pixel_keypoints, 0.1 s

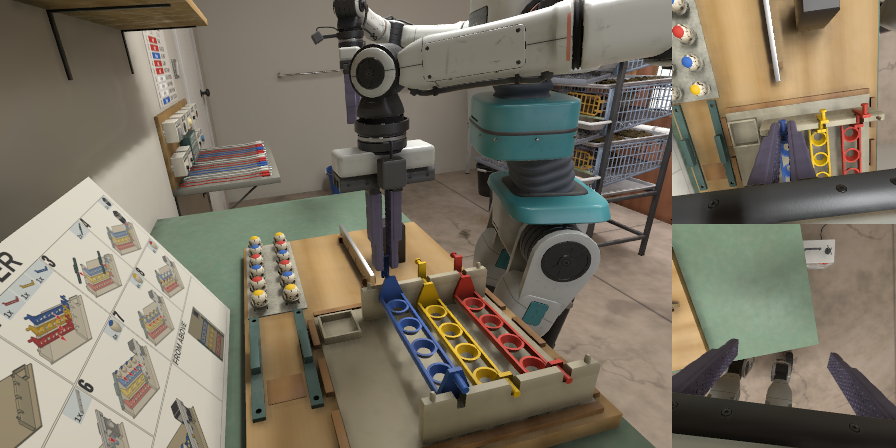R 50 -293 1057, 7 92 39, 13 -40 91, 128. L 72 52 579, 7 92 39, 97 -15 18, 11. Base. Camera 396, -7 -92 -39

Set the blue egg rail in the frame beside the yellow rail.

R515265500 L546437502554552500542555504 B500500500
